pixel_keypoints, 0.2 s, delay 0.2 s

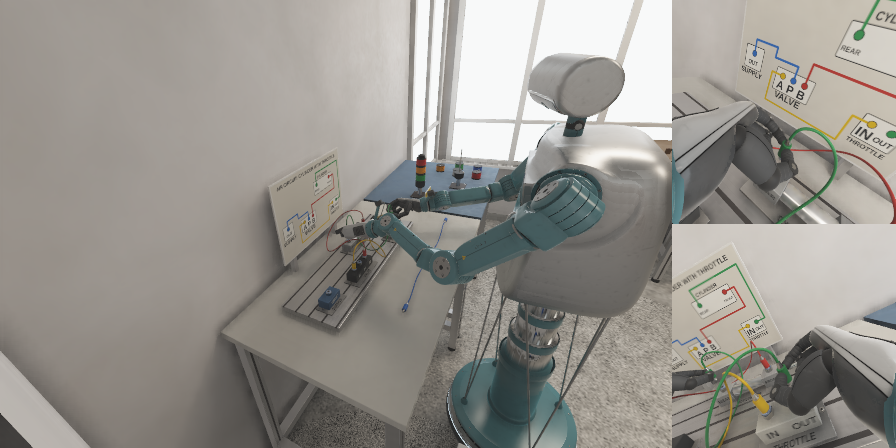R 227 -37 1313, -77 60 -22, -55 -45 70, 3, tips 17 34 106, 18 57 108, 7 45 63. L 38 26 1227, -24 5 97, 94 -25 25, 3, tips 17 -34 107, 19 -58 108, 7 -45 62. Base. Camera 1589, -9 -87 -49

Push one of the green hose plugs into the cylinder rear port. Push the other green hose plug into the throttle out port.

R575467499554491505553490498t501507496i501494497m500500500 L520515510511513508509514510t501494498i501508495m500500501 B500500500
